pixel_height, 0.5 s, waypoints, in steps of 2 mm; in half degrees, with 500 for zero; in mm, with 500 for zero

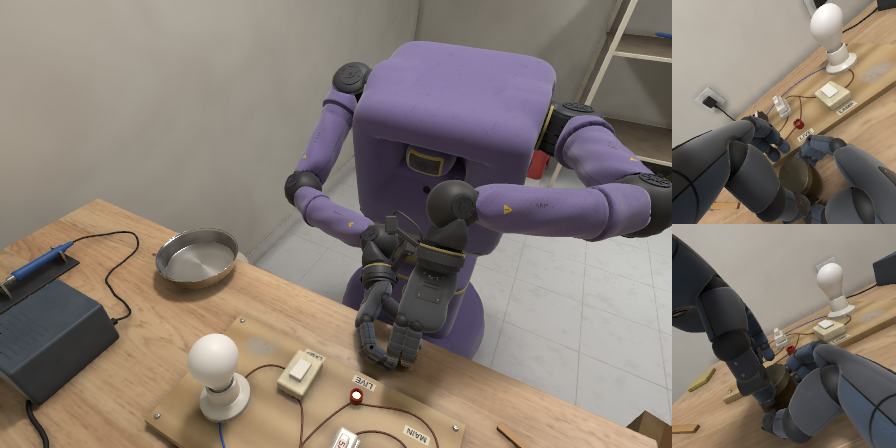R 112 509 327, 54 39 -75, -81 0 -59, 38, tips 17 12 106, 26 66 106, 7 66 106. L 115 466 323, 0 100 1, 35 -1 94, 53, tips 17 -5 106, 26 -74 107, 7 -74 107. Camera 1329, 2 62 78, 100 -3 0

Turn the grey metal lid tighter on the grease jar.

R398351409500500500485t503539486i500472489m500484495 L404338429500386499501t500500500i500500500m500499500
